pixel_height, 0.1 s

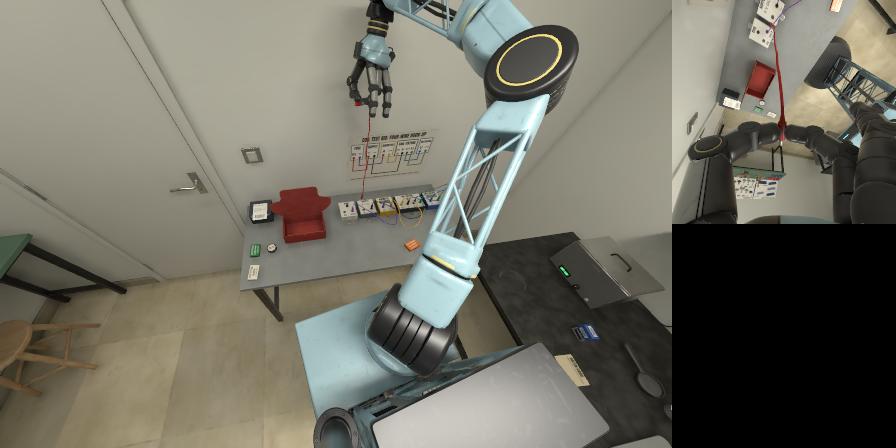R 83 361 776, -19 95 -26, 58 -11 -81, 4, tips 0 -17 159, 30 94 176, 0 10 161, -30 94 176. Camera 1026, 0 80 60, 100 0 0

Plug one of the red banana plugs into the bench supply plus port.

R360102664500500500496t500509495i500500500m500486492r500499500
